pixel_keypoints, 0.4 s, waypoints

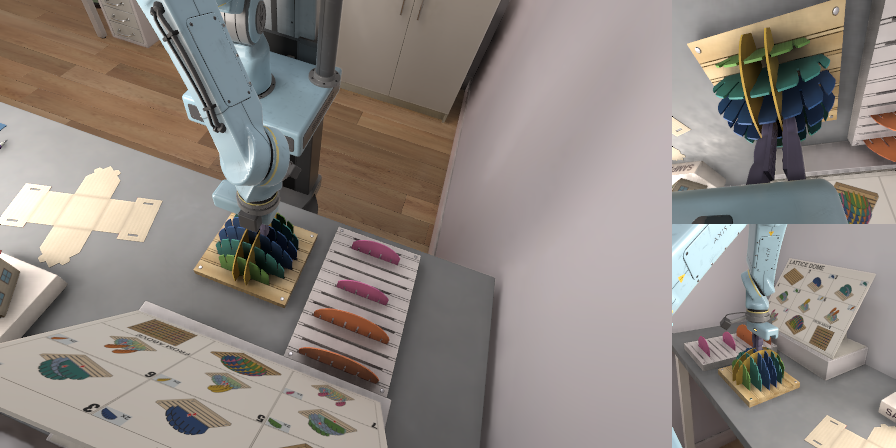R -139 10 651, -12 55 83, 93 34 -9, 8. Camera 1447, 11 -56 -82

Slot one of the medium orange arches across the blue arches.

R422437476418495480434505479
